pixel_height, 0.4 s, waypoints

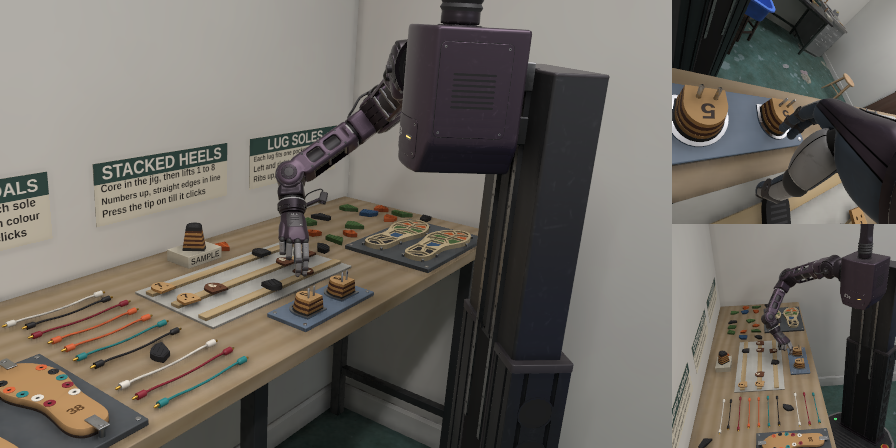R -55 525 1347, 0 100 0, 18 0 -98, 61, tips 12 2 104, 20 76 105, 5 76 106, -8 34 55, -18 33 50. Base. Camera 601, 2 30 95, 100 -5 0

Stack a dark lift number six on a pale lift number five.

R268269063500580501501t500500500i500500500m500500500r500500499l500500500 B500500500
